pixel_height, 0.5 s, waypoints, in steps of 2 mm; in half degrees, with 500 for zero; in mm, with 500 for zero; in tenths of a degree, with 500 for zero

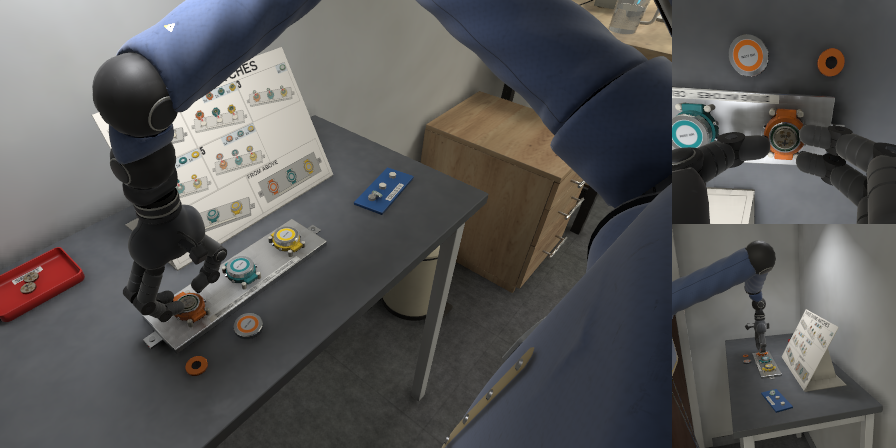R -242 585 502, 0 100 0, -68 0 -73, 27, tips 0 -25 159, 15 24 161, -15 24 160. Base. Camera 1511, 0 65 76, 100 0 0

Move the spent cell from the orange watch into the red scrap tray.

R187300456501500500492t500506497i500494498m500495498 B500500500
